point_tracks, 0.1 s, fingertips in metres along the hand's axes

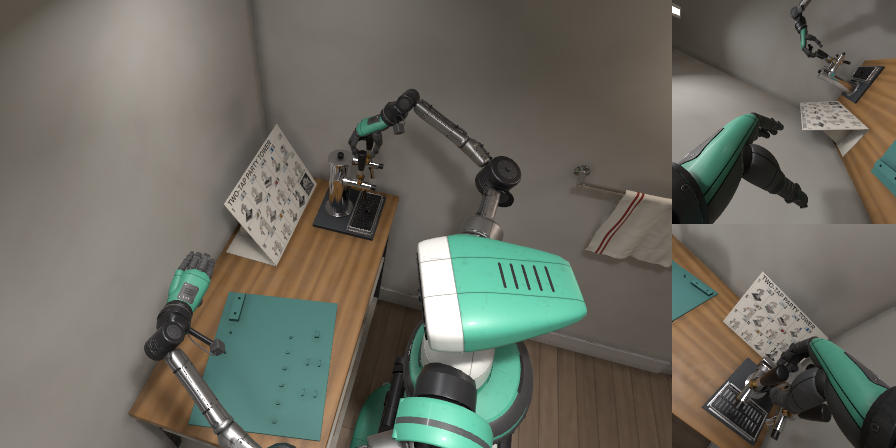R 93 -224 1437, -3 65 76, -99 -12 7, 34, tips 17 25 124, 25 75 126, 7 73 127, -10 40 66, -22 39 59. L -325 141 1083, -26 2 97, -40 91 -13, 96, tips 15 12 123, 21 -106 124, 4 -106 125, -13 -107 122, -28 -104 102. Base. Camera 2084, 2 -65 -76
0: (367.9, 120.4, 1.345)
1: (373.3, 152.6, 1.435)
2: (356.2, 150.7, 1.439)
3 thumb: (0.017, 0.025, 0.124)
4 index: (0.025, 0.075, 0.126)
5 middle: (0.007, 0.073, 0.127)
6 ring: (-0.010, 0.040, 0.066)
7 little: (-0.022, 0.039, 0.059)
10: (196.0, 288.4, 0.967)
11: (187.0, 305.4, 1.075)
12: (208.4, 260.1, 1.090)
13 thumb: (0.015, 0.012, 0.123)
14 index: (0.021, -0.106, 0.124)
15 middle: (0.004, -0.106, 0.125)
16 ring: (-0.013, -0.107, 0.122)
17 little: (-0.028, -0.104, 0.102)
base: (0.000, 0.000, 0.000)

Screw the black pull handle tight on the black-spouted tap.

0: (367.1, 118.7, 1.353)
1: (372.2, 150.7, 1.443)
2: (356.3, 148.9, 1.446)
3 thumb: (0.016, 0.024, 0.124)
4 index: (0.024, 0.069, 0.125)
5 middle: (0.006, 0.068, 0.125)
7 little: (-0.021, 0.039, 0.059)
10: (196.7, 287.7, 0.967)
11: (187.6, 304.9, 1.076)
12: (209.0, 259.6, 1.091)
base: (0.000, 0.000, -0.002)
